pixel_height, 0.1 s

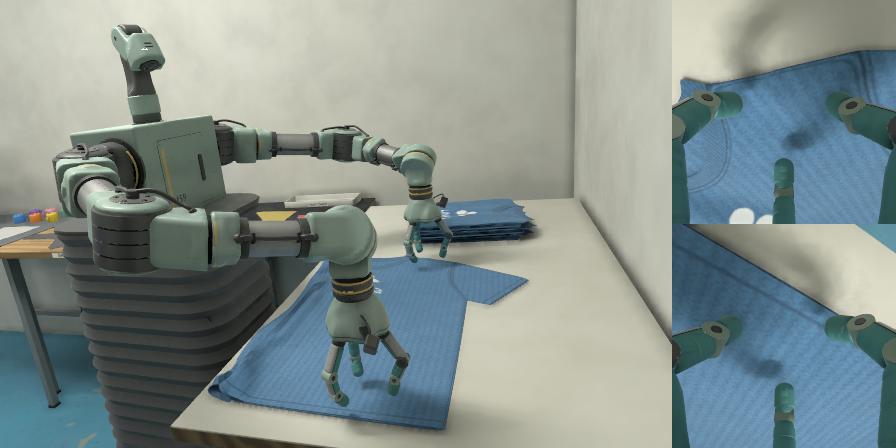R -8 435 643, 0 100 0, -94 0 34, 70, tips 0 -43 146, 37 21 146, -37 22 147. L 184 435 1192, 0 100 0, 94 0 -34, 70, tips 0 43 146, 38 -22 146, -37 -21 146. Base. Camera 471, -3 27 96, 99 12 0

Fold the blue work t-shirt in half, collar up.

R364390023500500500499t500500500i500500500m500500500 L425256023500500500500t500500500i500500500m500500500 B500500500
